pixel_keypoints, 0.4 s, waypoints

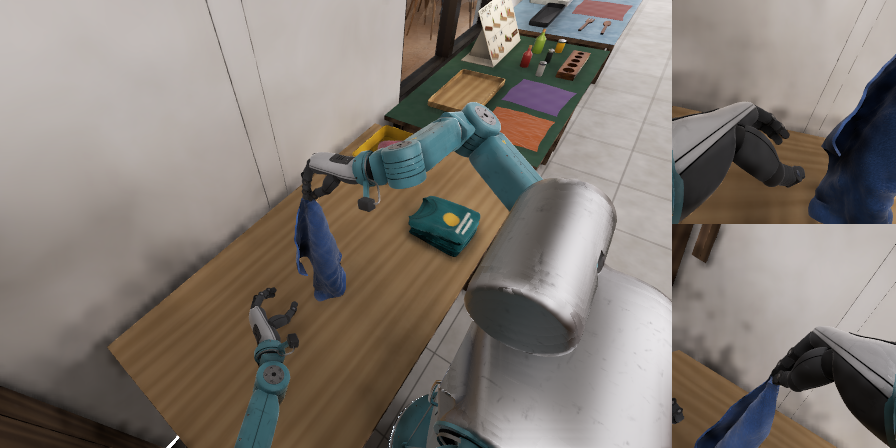R -56 -63 716, -45 53 72, -73 -68 4, 0, tips 14 42 125, 21 48 125, 6 49 127. L -134 189 857, 42 -37 83, 87 43 -25, 49, tips 15 -15 124, 21 -79 125, 4 -80 125. Base. Camera 1719, -7 -66 -75

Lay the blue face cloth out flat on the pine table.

R494414473474461498470448501t505529486i498484492m499487493 L421631484462589476436575485t500500500i500500500m500500500 B500500500
